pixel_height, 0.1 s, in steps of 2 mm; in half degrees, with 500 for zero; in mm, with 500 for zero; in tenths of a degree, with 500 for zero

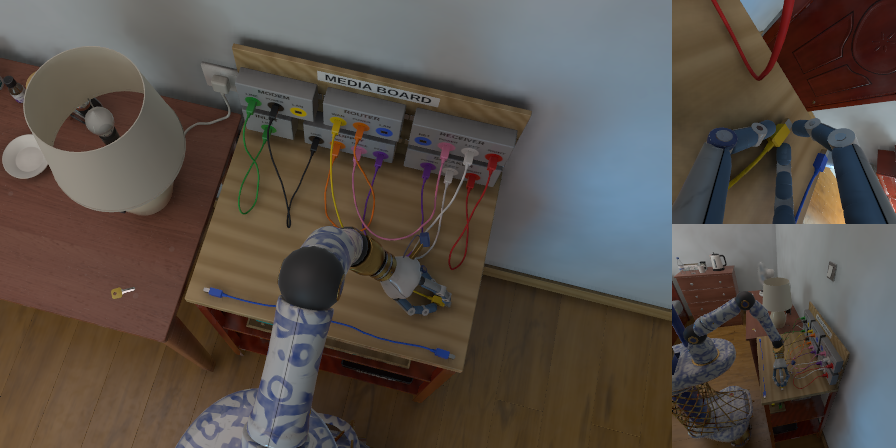R 207 1446 347, 74 63 -25, 2 -39 -92, 23, tips 0 -20 147, 17 10 147, -17 10 147. Base. Camera 2248, 0 94 33, 100 0 0

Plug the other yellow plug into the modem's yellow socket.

R436297400500500500501t500500500i500500500m500500500 B500500500
